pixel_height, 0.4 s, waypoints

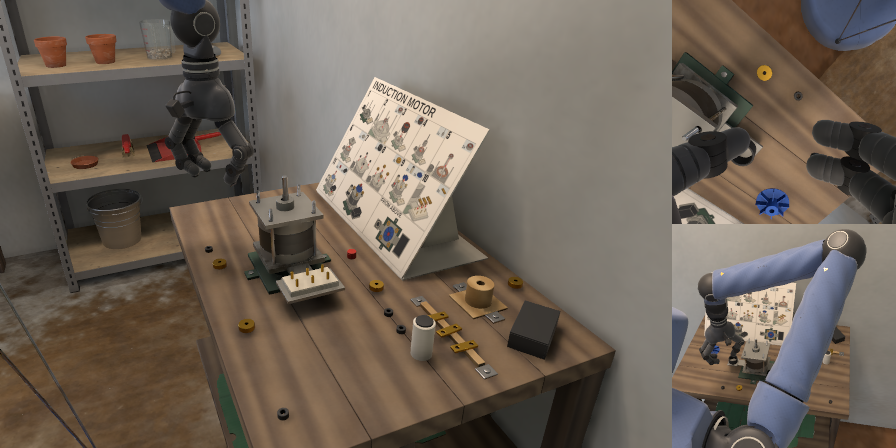R -223 378 900, 1 100 -1, -87 1 50, 49, tips 0 -41 167, 15 32 161, -15 30 161. Base. Camera 542, 0 47 88, 100 0 0

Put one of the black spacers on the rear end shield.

R206226049500486501482t500512492i500493499m500494500 B500500500
